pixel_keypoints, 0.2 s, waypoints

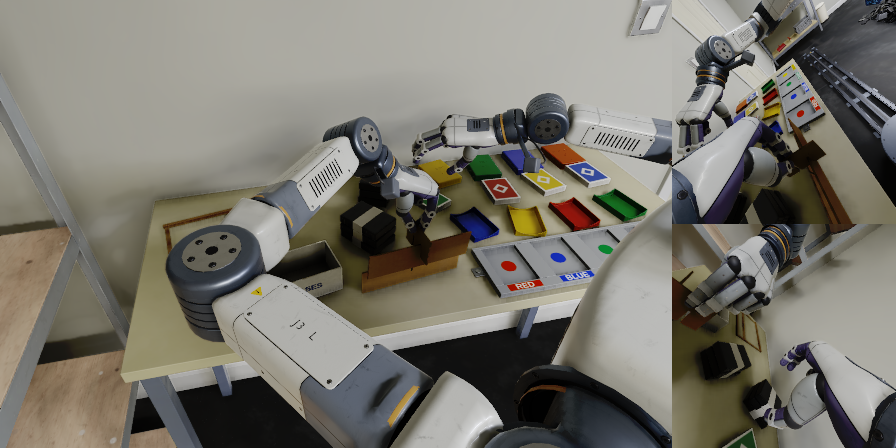R 205 -128 929, -40 43 81, -90 -33 -27, 68, tips 15 5 124, 24 88 125, 7 88 125, -10 40 66, -21 39 59. L 148 3 827, 10 76 64, -94 28 -18, 0, tips 15 -41 124, 22 -53 125, 7 -53 125, -10 -43 56, -22 -42 51. Base. Camera 671, -3 -78 -63

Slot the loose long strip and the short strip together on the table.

R634355499613417499580396501t500500500i500500500m500500500r500500500l500500500 L579432513572514512584508513t504476489i498514494m498511494r500501500l501501501 B500500500
